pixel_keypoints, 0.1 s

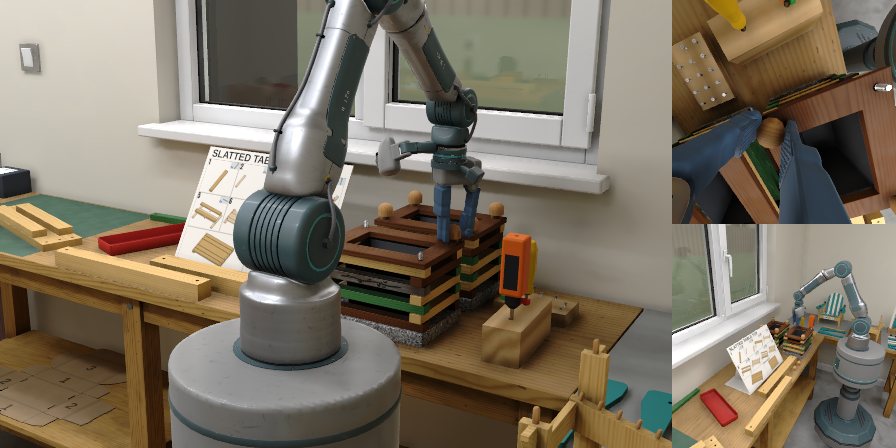R 213 20 1676, -1 96 26, -95 8 -31, 29. Base. Camera 647, 0 -96 -27

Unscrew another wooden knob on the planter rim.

R614423497617511501605517493 B500500500
